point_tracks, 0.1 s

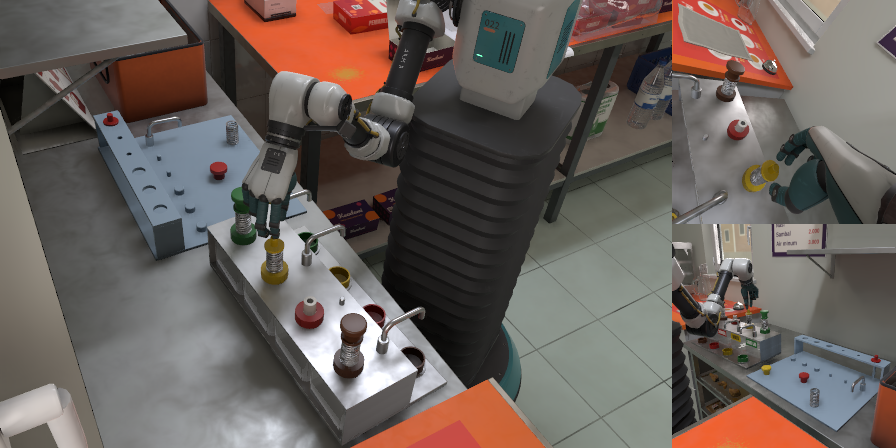R -104 -3 1189, -8 75 66, -32 61 -73, 32, tips 15 24 124, 24 70 125, 6 72 125, -10 41 65, -22 40 58. Base. Camera 1834, 7 -74 -67
0: (277.0, 166.5, 1.110)
1: (281.1, 212.7, 1.208)
2: (269.7, 230.7, 1.170)
3: (0.015, 0.024, 0.124)
4: (0.024, 0.070, 0.125)
5: (0.006, 0.072, 0.125)
6: (-0.010, 0.041, 0.065)
7: (-0.022, 0.040, 0.058)
base: (0.000, 0.000, 0.000)

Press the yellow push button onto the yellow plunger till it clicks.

0: (279.5, 145.7, 1.138)
1: (285.8, 188.8, 1.245)
2: (269.8, 213.5, 1.190)
3: (0.015, 0.011, 0.124)
4: (0.024, 0.082, 0.126)
5: (0.006, 0.082, 0.125)
6: (-0.010, 0.040, 0.066)
7: (-0.021, 0.040, 0.059)
